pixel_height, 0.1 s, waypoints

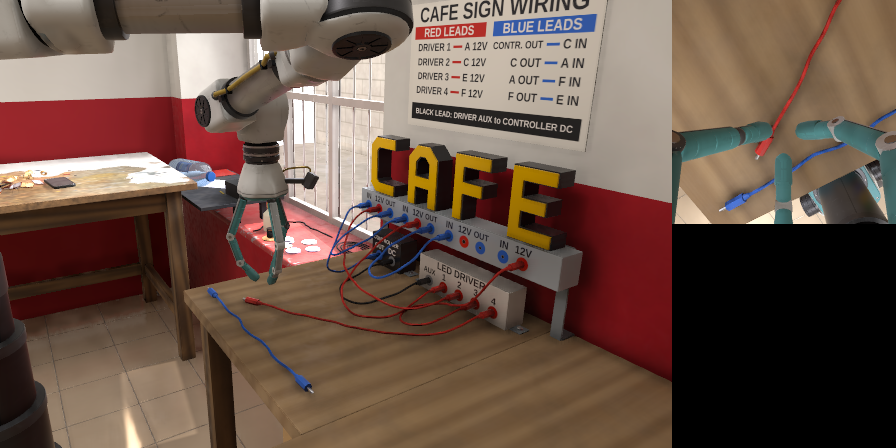R -123 364 850, 0 100 0, -47 0 -88, 24, tips 0 -18 199, 16 9 199, -16 9 200. Base. Camera 433, 0 30 95, 100 0 0

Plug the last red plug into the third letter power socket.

R261289038500497501501t500500500i501500500m500500500 B500500500
